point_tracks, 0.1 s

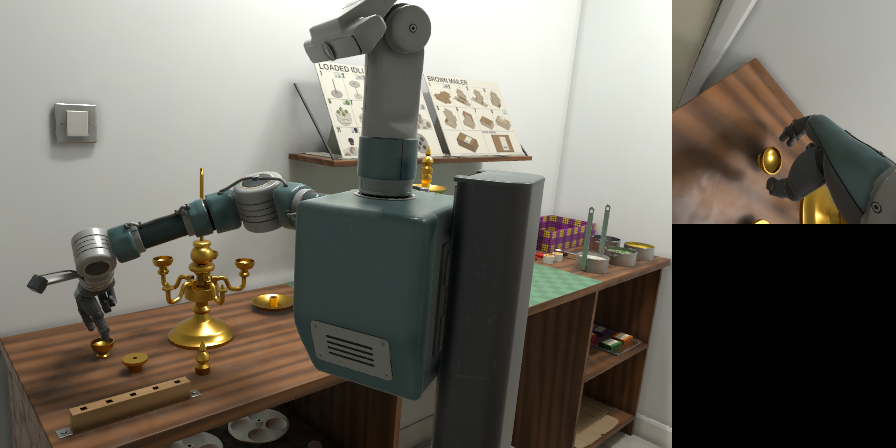R -492 219 1133, 14 93 34, -63 -18 75, 58, tips 15 10 124, 23 83 125, 6 83 125, -10 40 66, -22 39 60. Base. Camera 534, 5 -98 -21
0: (81.0, 276.9, 1.091)
1: (104.3, 334.8, 1.103)
2: (92.9, 322.5, 1.162)
3: (0.015, 0.010, 0.124)
4: (0.023, 0.083, 0.125)
5: (0.006, 0.083, 0.125)
6: (-0.010, 0.040, 0.066)
7: (-0.022, 0.039, 0.060)
base: (0.000, 0.000, 0.000)

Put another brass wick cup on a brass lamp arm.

0: (81.1, 278.2, 1.092)
1: (104.4, 336.1, 1.104)
2: (93.1, 323.8, 1.163)
6: (-0.010, 0.040, 0.065)
7: (-0.021, 0.039, 0.060)
